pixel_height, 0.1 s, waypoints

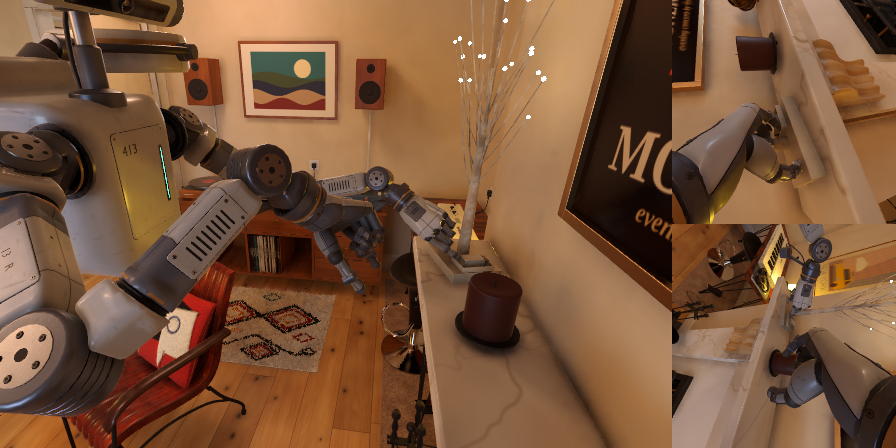R 48 270 460, 54 81 -22, 40 -2 92, 36, tips 15 11 124, 15 82 125, 6 44 74, -10 40 66, -21 39 59. L 259 370 741, 72 68 15, -22 1 98, 41, tips 12 -10 124, 13 -87 125, 7 -44 68, -10 -40 61, -21 -40 55. Camera 408, 0 39 92, 100 -1 0

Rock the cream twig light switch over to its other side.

R366271137500500500501t500500500i500500500m500501499r500500499l500500500 L445251029501500502485t504474496i504531497m500500498r500500498l501499498
